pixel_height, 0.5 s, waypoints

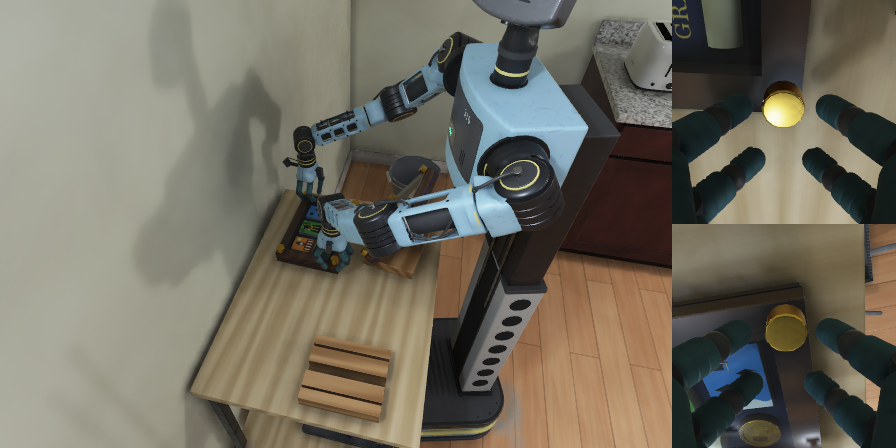R -106 1027 1110, 4 100 -2, 42 0 91, 36, tips 18 -26 131, 19 27 131, -19 21 130, -19 -22 130. L -30 1027 808, -1 100 -5, 97 0 -24, 36, tips 19 26 131, 19 -26 131, -19 -20 130, -19 20 130. Base. Camera 1089, -2 73 68, 100 2 0

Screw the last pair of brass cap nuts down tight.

R309188064500341500499t500499500i500500500m500505501r500496501 L339259063500341500499t500501500i500500500m500494501r500506501 B500500500
